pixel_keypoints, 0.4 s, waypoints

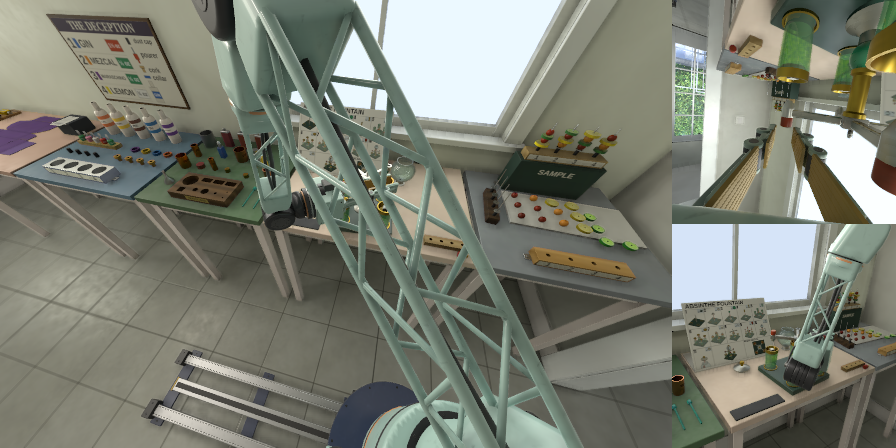R 157 -123 695, 94 -25 22, -33 -71 62, 32. Base. Camera 659, 0 -66 -75

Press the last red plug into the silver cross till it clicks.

R530397384573420370568399393 B500500500
